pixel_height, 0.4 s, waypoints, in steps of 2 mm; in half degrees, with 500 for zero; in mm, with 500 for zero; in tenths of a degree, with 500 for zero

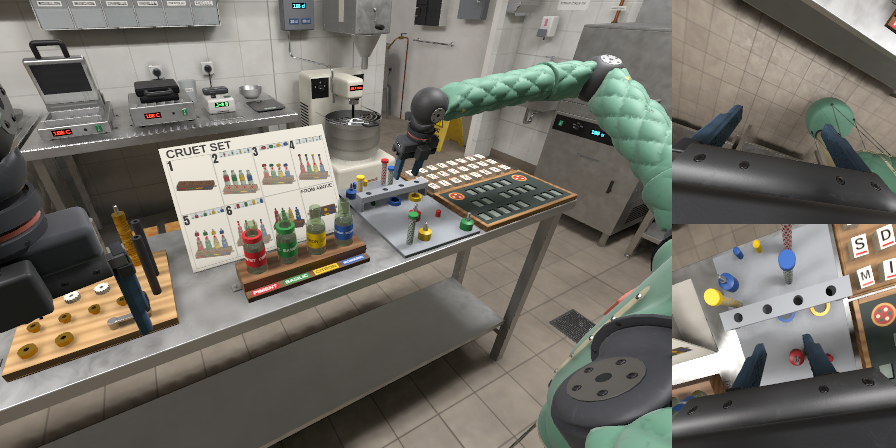R 200 413 907, -12 96 26, 92 0 40, 52. L -235 258 191, 0 100 0, 77 0 64, 110. Base. Camera 1402, 0 54 84, 100 0 0

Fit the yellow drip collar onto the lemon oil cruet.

R420182466506502502500 L067353572500500500500 B500500500
